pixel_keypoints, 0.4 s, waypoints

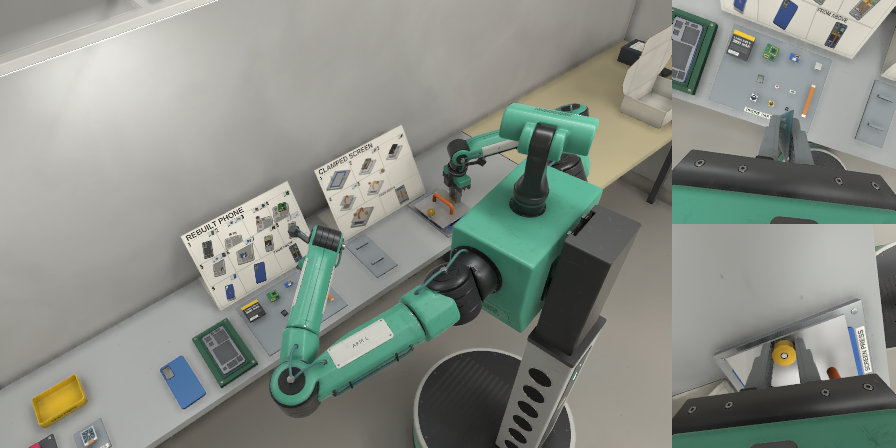R 441 -101 1891, 10 70 71, 40 63 -67, 27. L -69 137 1456, -21 45 87, 71 -55 45, 11. Base. Camera 1357, -9 -70 -71

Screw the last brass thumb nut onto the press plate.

R619422500609455499624464500 L483545500478566498472574501 B500500500
